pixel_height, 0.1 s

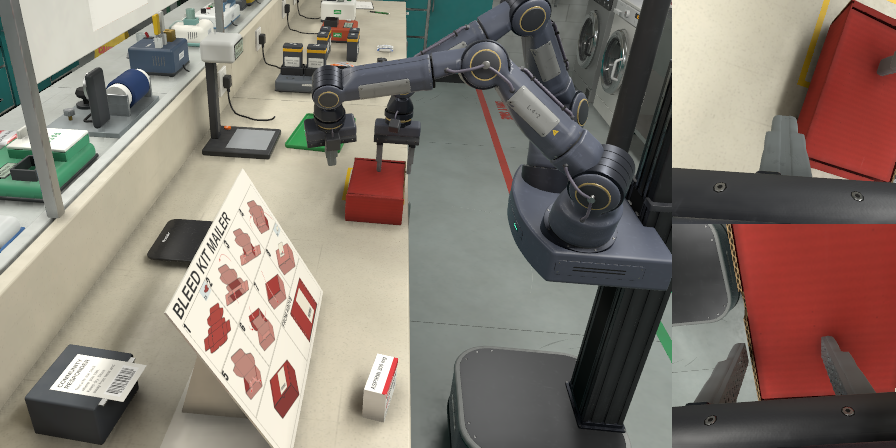R 166 662 1440, -1 100 0, -99 -1 11, 64. L 6 601 1342, 5 91 41, 98 -11 13, 0. Base. Camera 744, 1 50 87, 100 -3 0

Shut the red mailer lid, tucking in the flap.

R393167080500500499499 L331158143500500500500 B500500500
